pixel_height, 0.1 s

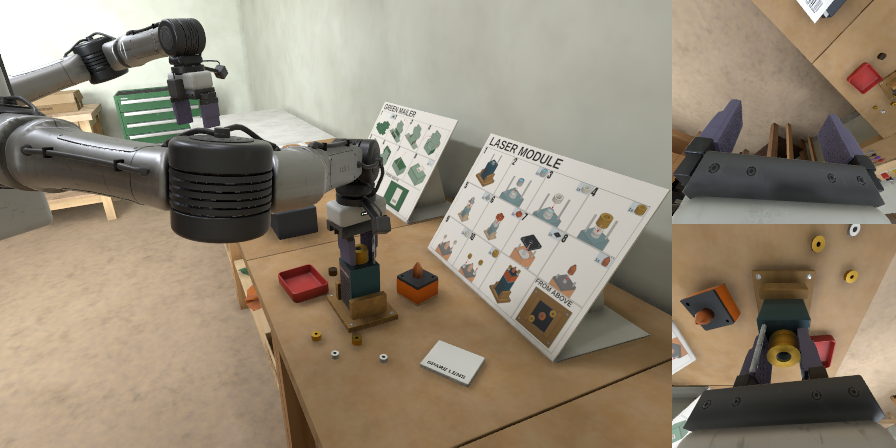R 19 371 707, 0 100 0, -86 0 -52, 34. L -324 165 998, 0 100 0, 77 0 -63, 94. Base. Camera 495, -2 40 91, 100 6 0

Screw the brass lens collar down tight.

R357251124500512500516 L197119330 B500500500
